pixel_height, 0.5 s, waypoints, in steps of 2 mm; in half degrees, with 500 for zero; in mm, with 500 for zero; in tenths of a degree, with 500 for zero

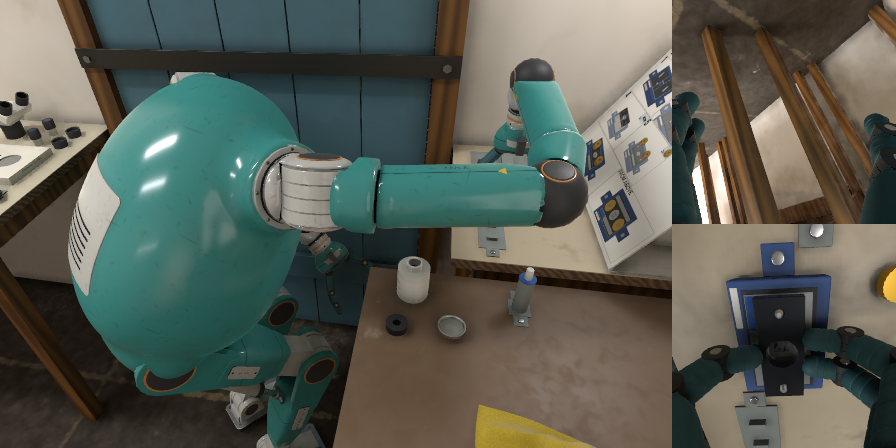R 338 567 814, 0 100 1, 98 0 -19, 28, tips 0 -24 129, 12 21 130, -12 21 131. L 16 896 836, 60 72 -35, 77 -40 50, 126, tips 0 75 145, 12 -74 147, -12 -74 147. Base. Camera 1353, -3 63 78, 100 5 0

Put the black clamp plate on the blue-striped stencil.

R506187390500500500485t500504499i500497499m500496498 Li500500500m500500500
